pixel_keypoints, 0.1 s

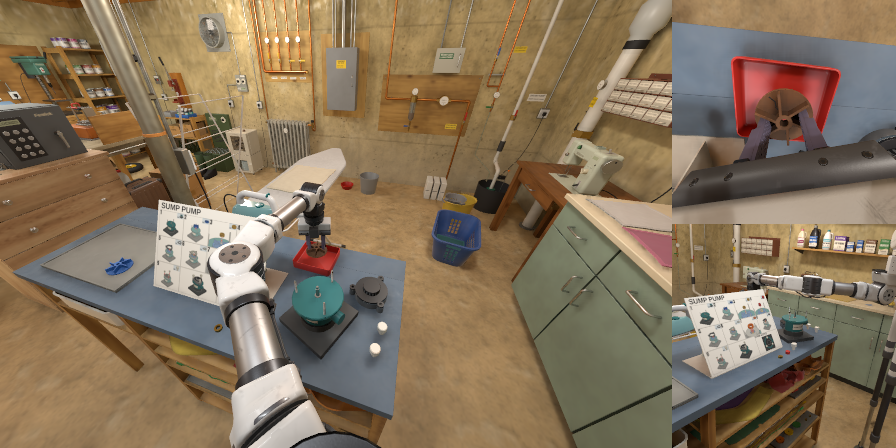R -73 88 841, 1 82 57, 100 -1 0, 39. Base. Camera 628, 0 -82 -57

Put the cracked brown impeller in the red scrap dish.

R478498509474538508486537508 B500500500
